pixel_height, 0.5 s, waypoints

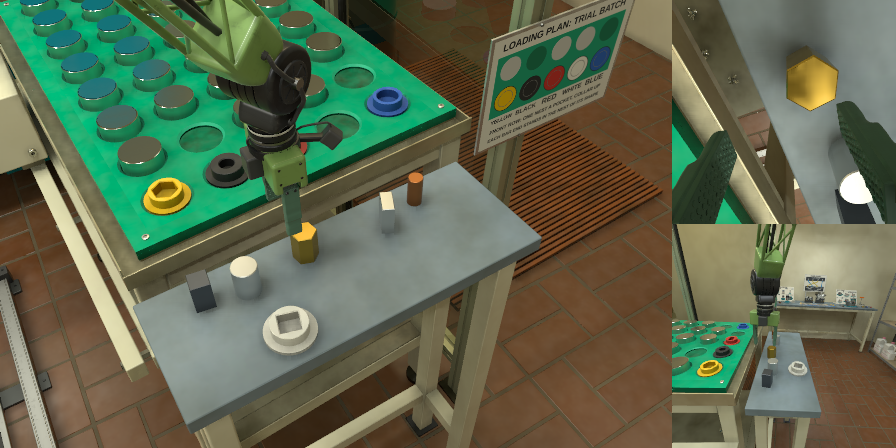R -103 672 672, 0 100 0, 43 0 -90, 71. Base. Camera 755, -3 72 69, 100 4 0

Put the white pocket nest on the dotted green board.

R284297080499500500500 B500500500
